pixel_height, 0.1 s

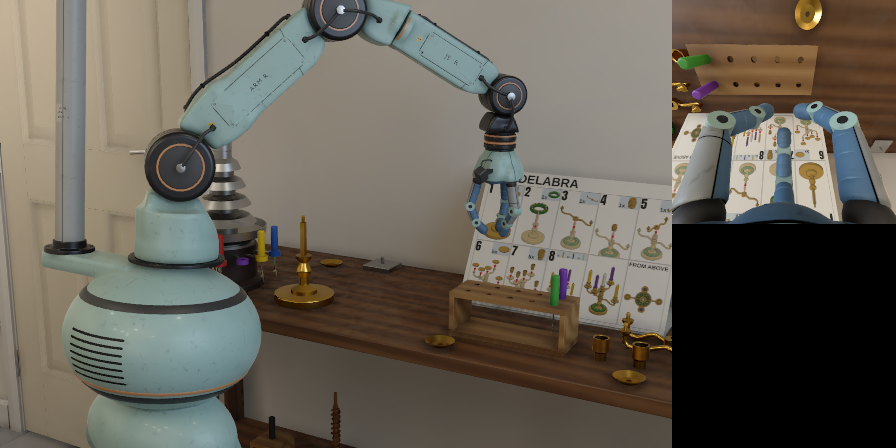R 302 420 1707, -1 100 0, -50 -1 87, 27, tips 0 -22 146, 19 11 146, -19 11 146. Base. Camera 626, 0 24 97, 100 0 0

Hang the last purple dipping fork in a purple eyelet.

R520236193500505499501t500500500i500500500m500500500 B500500500
